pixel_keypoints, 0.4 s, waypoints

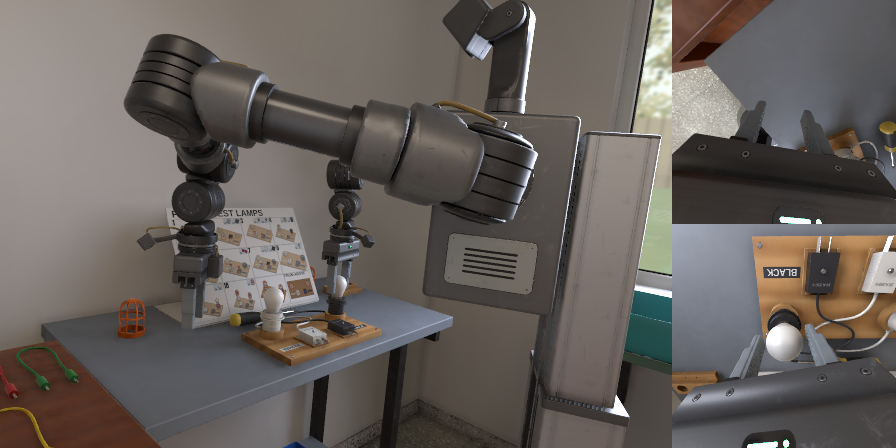R 5 160 1166, -9 99 12, -50 6 -86, 57. L -257 165 816, -9 99 12, -3 -13 99, 50. Base. Camera 403, 9 -99 -12

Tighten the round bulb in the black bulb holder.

R505523500506588494495594507 L361538500362626500352645500 B500500500
